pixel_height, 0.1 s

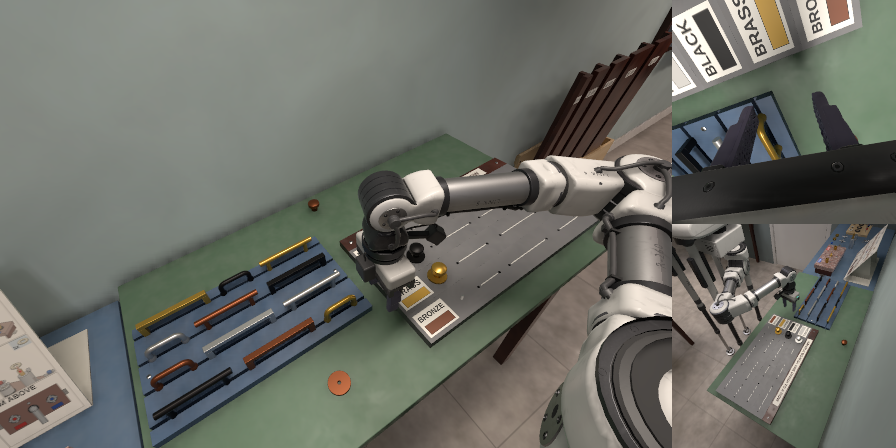R 44 519 330, 1 100 1, 42 0 -91, 55. Base. Camera 613, -6 71 70, 100 8 0

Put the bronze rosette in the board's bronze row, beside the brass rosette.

R367314093499477500500 B500500500
